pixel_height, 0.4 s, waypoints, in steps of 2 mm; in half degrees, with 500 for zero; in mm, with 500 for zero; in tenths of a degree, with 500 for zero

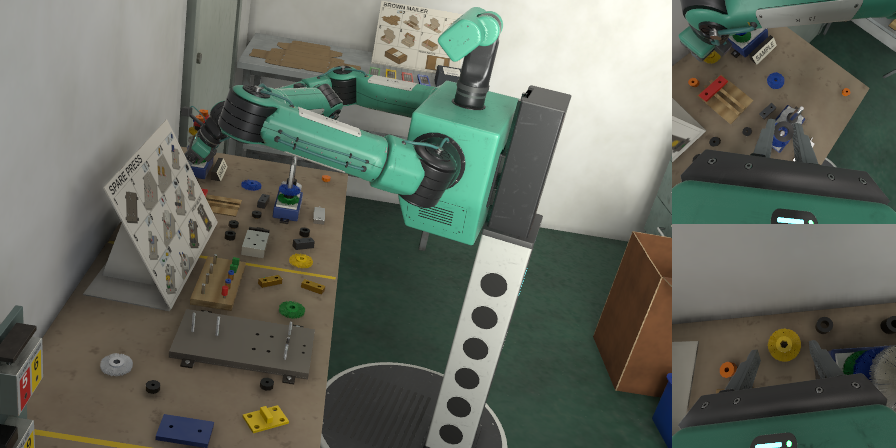R -305 919 1992, -57 82 -3, -4 1 100, 73. L 9 771 1908, -26 82 51, 89 0 45, 26. Base. Camera 1771, 7 46 89, 99 -15 0

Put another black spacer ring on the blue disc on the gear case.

R172175415500517500500 L292163476500500500474 B500500500
